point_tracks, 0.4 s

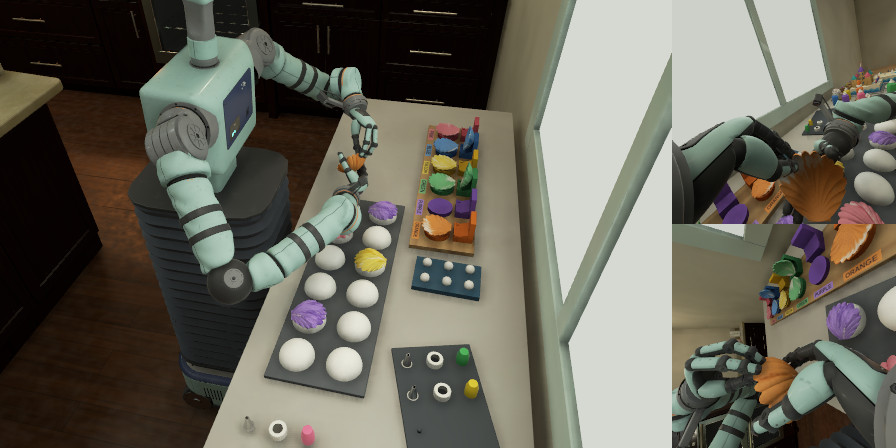R 39 -156 1316, -22 -88 43, 58 24 78, 78, tips 12 -5 104, 18 86 105, 3 85 105. L 61 -176 1298, -14 99 10, -70 -17 69, 1, tips 13 -33 105, 18 -47 105, 3 -46 105. Base. Camera 1811, -1 -75 -66
0: (361.9, 202.1, 1.265)
1: (339.3, 154.5, 1.278)
2: (361.0, 167.3, 1.355)
3: (0.012, -0.005, 0.104)
4: (0.018, 0.086, 0.105)
5: (0.003, 0.085, 0.105)
10: (366.4, 103.2, 1.286)
11: (356.4, 151.6, 1.305)
12: (362.6, 152.2, 1.291)
13: (0.013, -0.033, 0.105)
14: (0.018, -0.047, 0.105)
15: (0.003, -0.046, 0.105)
base: (0.000, 0.000, 0.000)

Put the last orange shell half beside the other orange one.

0: (371.3, 209.8, 1.230)
1: (341.2, 165.9, 1.257)
2: (366.2, 178.3, 1.331)
3: (0.013, -0.012, 0.101)
4: (0.018, 0.092, 0.102)
5: (0.003, 0.093, 0.103)
10: (370.9, 100.8, 1.289)
11: (363.7, 149.6, 1.305)
12: (370.0, 149.7, 1.292)
13: (0.013, -0.038, 0.102)
14: (0.017, -0.045, 0.105)
15: (0.003, -0.045, 0.105)
